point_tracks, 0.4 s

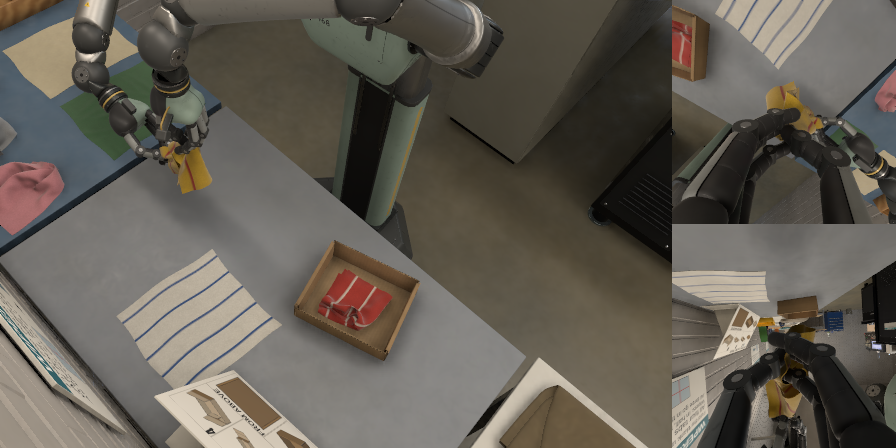R -386 -156 1227, 67 74 9, 64 -63 44, 0, tips 0 -3 145, 23 -8 143, 0 13 148, -23 -3 143. L -289 -161 1051, -8 50 86, -98 -20 2, 0, tips 0 5 143, 23 8 143, 0 -11 148, -23 4 143. Base. Camera 1202, 8 -50 -86
0: (125.8, 113.3, 1.216)
1: (160.0, 156.2, 1.222)
2: (166.9, 151.0, 1.231)
3: (0.000, -0.003, 0.145)
4: (0.023, -0.008, 0.143)
5: (0.000, 0.013, 0.148)
6: (-0.023, -0.003, 0.143)
10: (174.6, 95.8, 0.948)
11: (180.1, 138.5, 1.052)
12: (190.2, 140.6, 1.051)
13: (0.000, 0.005, 0.143)
14: (0.023, 0.008, 0.143)
15: (0.000, -0.011, 0.148)
16: (-0.023, 0.004, 0.143)
base: (0.000, 0.000, 0.000)

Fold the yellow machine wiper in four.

0: (113.5, 96.1, 1.190)
1: (147.0, 143.0, 1.215)
2: (154.1, 137.9, 1.224)
3: (0.000, 0.013, 0.136)
4: (0.023, -0.009, 0.143)
5: (0.000, -0.003, 0.142)
6: (-0.023, -0.004, 0.143)
10: (173.3, 99.5, 0.959)
11: (178.5, 142.7, 1.061)
12: (189.0, 143.0, 1.062)
13: (0.000, -0.005, 0.137)
15: (0.000, 0.003, 0.142)
